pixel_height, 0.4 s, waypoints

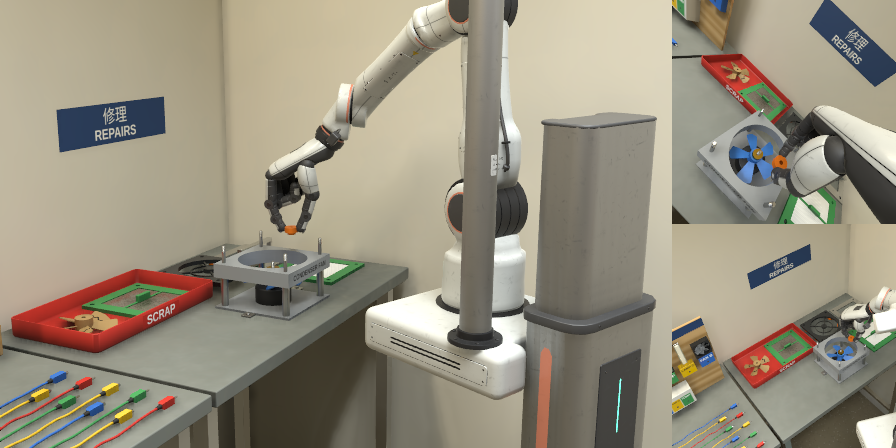R -97 432 1863, 1 100 1, -97 0 24, 8, tips 21 47 176, 22 90 178, 9 63 89, -15 60 80, -31 59 73. Base. Camera 605, 0 23 97, 100 0 0

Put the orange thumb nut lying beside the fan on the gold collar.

R272242136500493501492t502519494i503481494m500500501r500501500l501500500 B500500500
